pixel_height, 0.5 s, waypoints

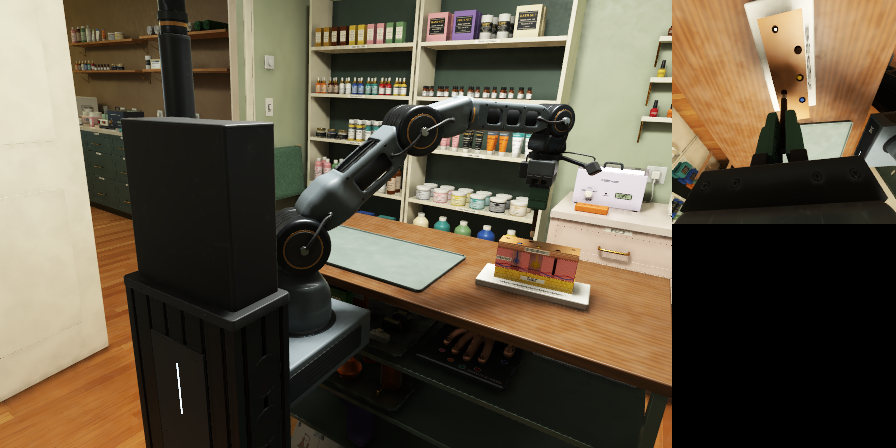R 474 225 977, 1 100 0, -52 0 -85, 8. Base. Camera 432, 1 28 96, 100 -3 0

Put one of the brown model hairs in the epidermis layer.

R534209191498500497492
